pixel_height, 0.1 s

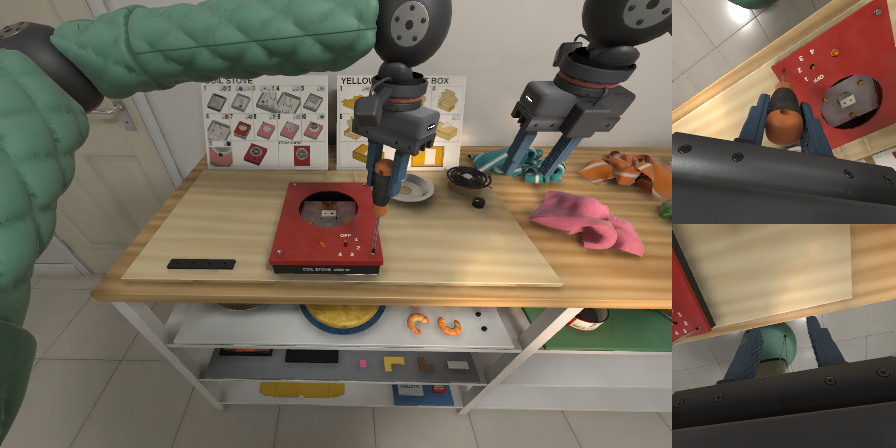R 305 211 378, 0 99 14, 100 0 -2, 50. L 76 236 370, -3 100 -2, -70 0 71, 33. Base. Camera 475, 0 66 75, 100 0 0

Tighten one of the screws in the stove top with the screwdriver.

R528166264 L382182239500505499490 B500500500
